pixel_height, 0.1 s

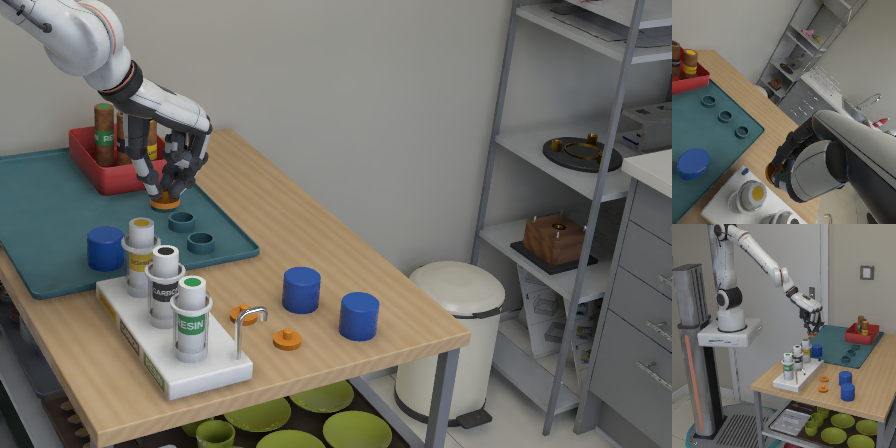R -201 706 1460, 1 100 1, 77 -2 64, 3, tips 21 53 176, 33 77 178, 9 79 177, -15 60 80, -31 59 72. Base. Camera 915, 4 46 89, 100 -8 0

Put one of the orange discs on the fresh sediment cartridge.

R143183216500501501497t501507498i499497499m500498499r500500500l501500501 B500500500
